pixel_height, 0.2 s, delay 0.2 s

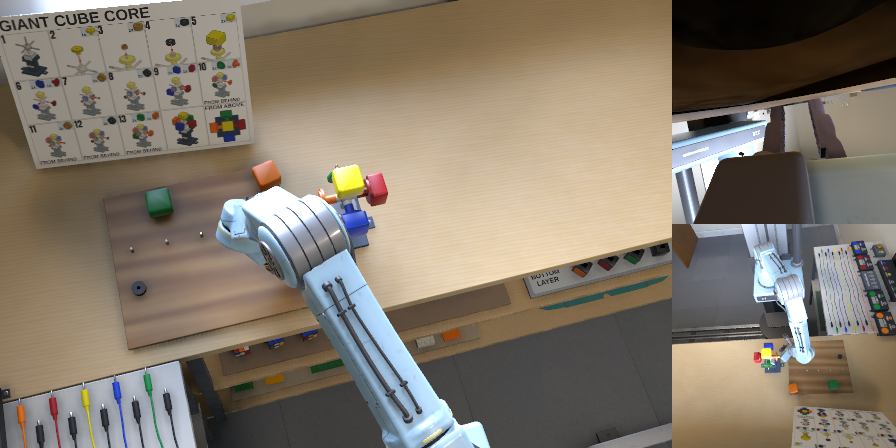R 48 1319 446, 68 66 -31, 42 0 91, 25. Base. Camera 1336, 6 92 40, 100 -6 0

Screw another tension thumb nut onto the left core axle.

R317283031501501500486 B500500500
